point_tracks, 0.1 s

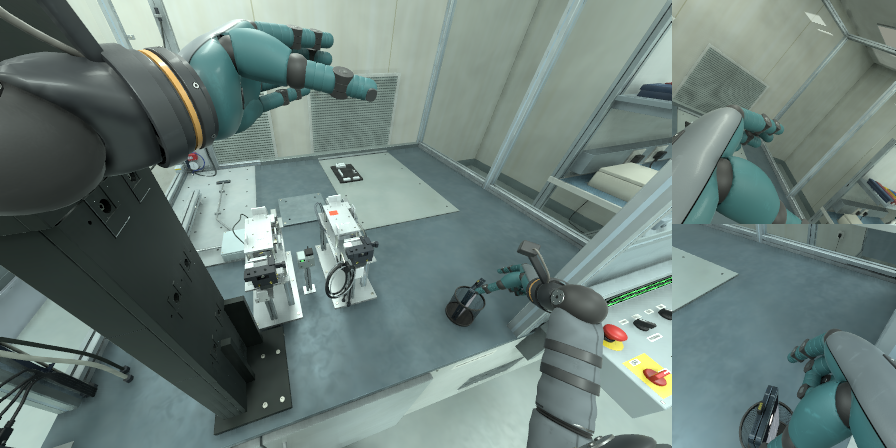R 407 147 585, -34 34 88, 82 -35 45, 68, tips 15 -10 124, 15 103 124, 6 43 74, -10 40 65, -21 39 60. L 3 -151 213, 94 -14 32, 31 75 -58, 96, tips 15 12 123, 21 -106 124, 4 -106 125, -13 -107 122, -28 -104 102. Camera 683, 0 -77 -63
0: (543.8, 272.7, 0.480)
1: (481.9, 287.5, 0.565)
2: (499.0, 271.8, 0.605)
3: (0.015, -0.010, 0.124)
4: (0.015, 0.103, 0.124)
5: (0.006, 0.043, 0.074)
6: (-0.010, 0.040, 0.065)
7: (-0.021, 0.039, 0.060)
10: (194.5, 51.3, 0.175)
11: (360.9, 88.3, 0.179)
12: (321.1, 46.1, 0.247)
13: (0.015, 0.012, 0.123)
14: (0.021, -0.106, 0.124)
15: (0.004, -0.106, 0.125)
16: (-0.013, -0.107, 0.122)
17: (-0.028, -0.104, 0.102)

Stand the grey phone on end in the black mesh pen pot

0: (554.0, 265.3, 0.461)
1: (488.2, 281.9, 0.546)
2: (505.4, 266.0, 0.586)
3: (0.015, -0.010, 0.123)
4: (0.015, 0.104, 0.124)
5: (0.006, 0.044, 0.074)
6: (-0.010, 0.040, 0.066)
10: (194.4, 51.5, 0.175)
11: (360.7, 88.4, 0.179)
12: (321.0, 46.0, 0.247)
